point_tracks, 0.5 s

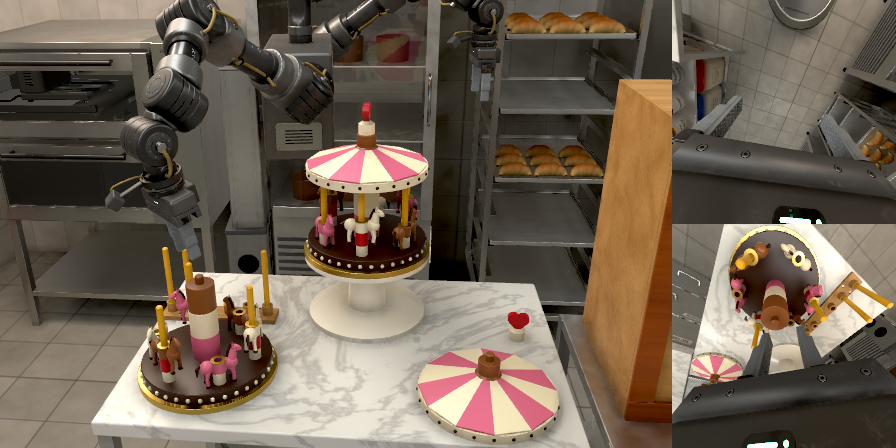R -262 42 1162, 18 84 52, -65 -30 70, 35. L 387 -356 1770, 2 92 40, -1 -40 92, 110. Base. Camera 755, -2 -92 -40
0: (165.2, 187.8, 1.100)
1: (194.1, 251.8, 1.143)
2: (178.8, 241.7, 1.181)
10: (482.1, 44.8, 1.721)
11: (474.0, 85.4, 1.829)
12: (484.0, 96.0, 1.710)
base: (0.000, 0.000, 0.000)

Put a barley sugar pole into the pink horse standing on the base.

0: (139.1, 181.3, 1.130)
1: (154.2, 249.1, 1.160)
2: (149.2, 238.3, 1.201)
10: (481.7, 44.6, 1.721)
11: (473.7, 85.2, 1.829)
12: (483.7, 95.8, 1.710)
